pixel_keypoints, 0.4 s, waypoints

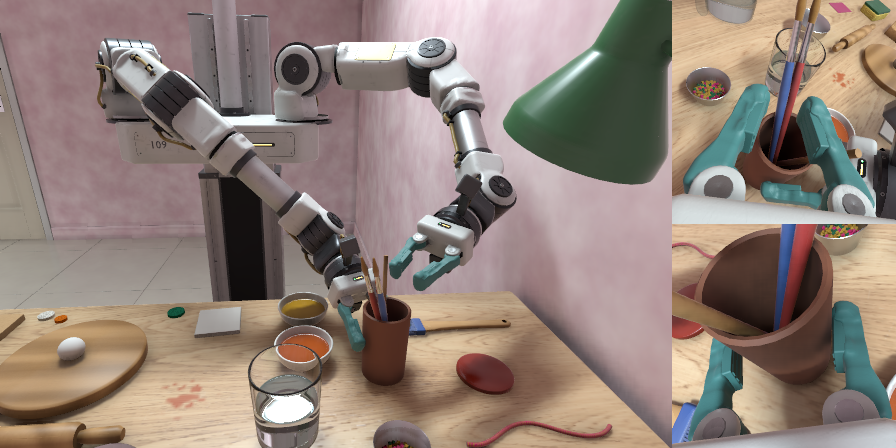R 61 149 530, 44 69 -58, -87 16 -47, 61. L 94 60 479, -70 51 -51, -70 -32 64, 20. Camera 380, 1 -94 -35

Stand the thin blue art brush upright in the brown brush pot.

R497546522559625528506652520 L640452565582507571609522575
